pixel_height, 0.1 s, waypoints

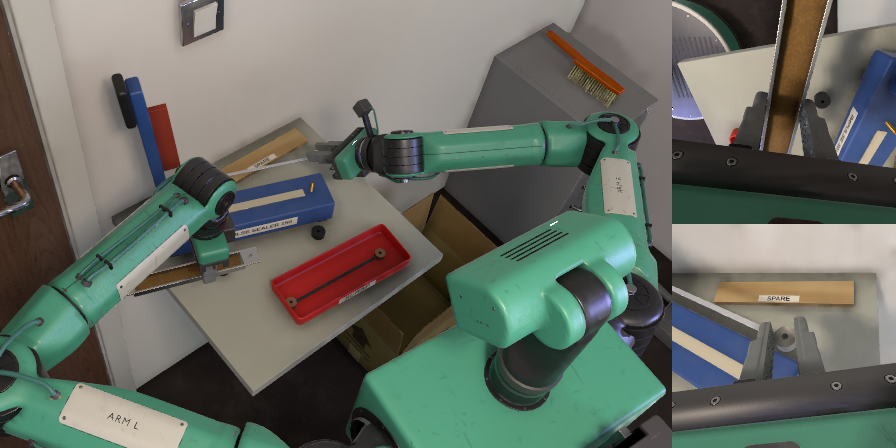R 100 1098 978, -69 57 45, 57 3 82, 20. L -85 1061 671, 0 100 0, -36 0 93, 31. Base. Camera 1216, 10 80 59, 99 -12 0

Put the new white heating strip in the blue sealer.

R312168115506499502480 L205265156500500500490 B500500500
